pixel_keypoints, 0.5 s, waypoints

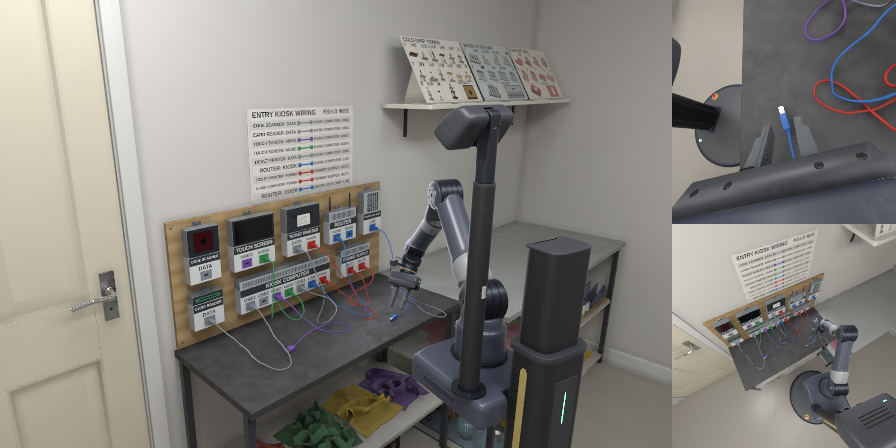R 224 298 1790, -34 92 -22, -81 -16 57, 31. Base. Camera 820, 0 -96 -27

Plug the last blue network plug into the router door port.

R568591508561637501552632497 B500500500
